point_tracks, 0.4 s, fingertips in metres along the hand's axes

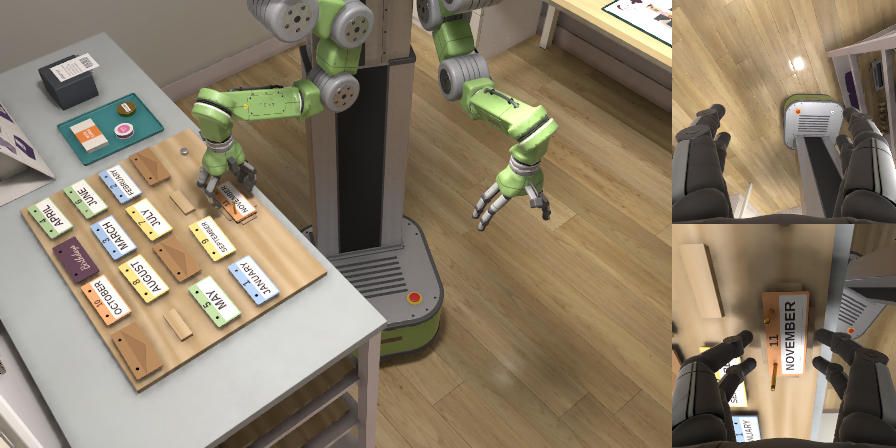R -252 -78 1686, 2 65 76, 79 -47 39, 69, tips 18 -42 147, 18 43 146, -18 43 147, -18 -43 147. L 387 -20 1569, 2 65 76, -98 16 -11, 126, tips 18 74 147, 18 -74 147, -18 -74 147, -18 74 147. Base. Camera 1285, -2 -65 -76
0: (221.4, 153.1, 1.595)
1: (212.3, 198.6, 1.669)
2: (244.2, 181.5, 1.703)
3 thumb: (0.018, -0.042, 0.147)
4 index: (0.018, 0.043, 0.146)
5 middle: (-0.018, 0.043, 0.147)
6 ring: (-0.018, -0.043, 0.147)
10: (520.1, 175.6, 1.478)
11: (478.7, 219.0, 1.561)
12: (541.9, 208.4, 1.577)
13 thumb: (0.018, 0.074, 0.147)
14 index: (0.018, -0.074, 0.147)
15 middle: (-0.018, -0.074, 0.147)
16 ring: (-0.018, 0.074, 0.147)
base: (0.000, 0.000, 0.000)

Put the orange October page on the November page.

0: (194.2, 159.8, 1.533)
1: (186.2, 206.7, 1.607)
2: (219.8, 188.8, 1.641)
5 middle: (-0.018, 0.042, 0.147)
6 ring: (-0.018, -0.042, 0.147)
10: (520.2, 175.5, 1.478)
11: (478.8, 218.9, 1.561)
12: (542.0, 208.3, 1.577)
